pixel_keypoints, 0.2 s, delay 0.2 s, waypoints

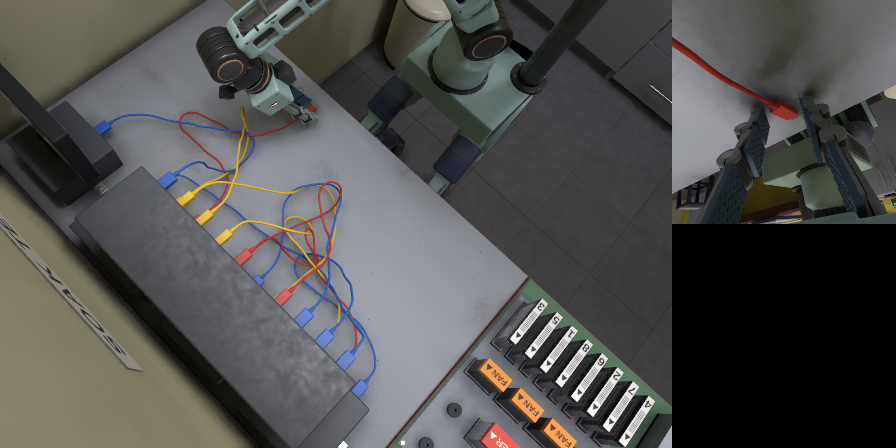R -63 -246 1077, 43 10 90, -34 -90 27, 36. Base. Camera 1786, 12 -32 -94

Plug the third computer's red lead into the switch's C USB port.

R439298501474343501465310501 B500500500
